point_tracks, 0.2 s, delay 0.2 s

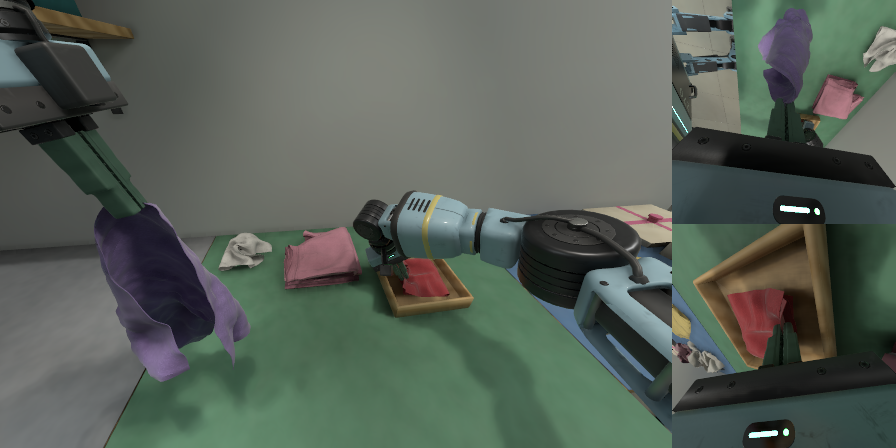R 182 138 612, 48 70 53, -87 43 22, 2. L -204 -22 216, 19 80 57, -11 -56 82, 2. Base. Head -6 34. Camera 504, 0 -82 -57
0: (385.9, 244.8, 0.549)
1: (405.5, 271.9, 0.609)
2: (397.9, 275.0, 0.614)
10: (-10.7, 44.3, 0.147)
11: (130.7, 195.2, 0.225)
12: (115.7, 206.0, 0.207)
base: (0.000, 0.000, 0.000)
head: (-0.101, 0.601)

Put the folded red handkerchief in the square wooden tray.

0: (384.5, 246.3, 0.551)
1: (406.3, 272.3, 0.610)
2: (394.6, 277.1, 0.618)
10: (-10.7, 44.3, 0.147)
11: (130.6, 195.2, 0.225)
12: (115.8, 206.0, 0.207)
